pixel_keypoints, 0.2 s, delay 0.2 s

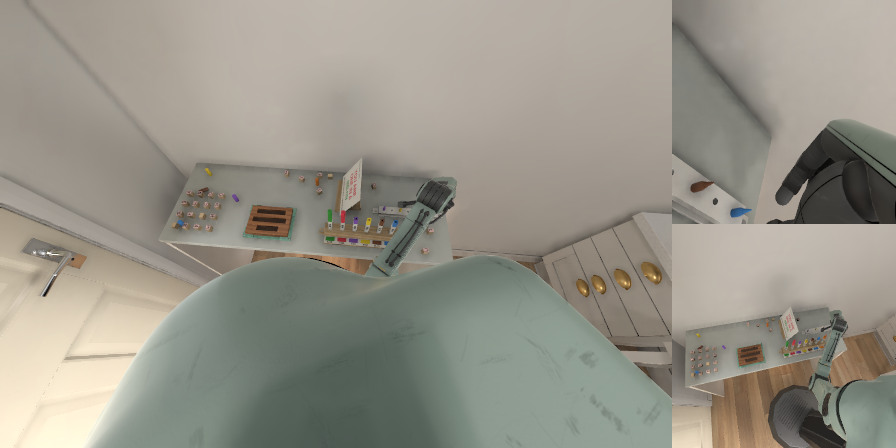R 373 -71 807, 43 47 77, 30 -88 37, 8, tips 19 37 149, 21 75 150, 8 53 89, -13 49 79. Base. Head -33 62. Camera 775, 0 -47 -88

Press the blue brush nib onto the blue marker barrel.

R597443535599478531601466535t500500500i500500500m500500500r500500500 B500500500
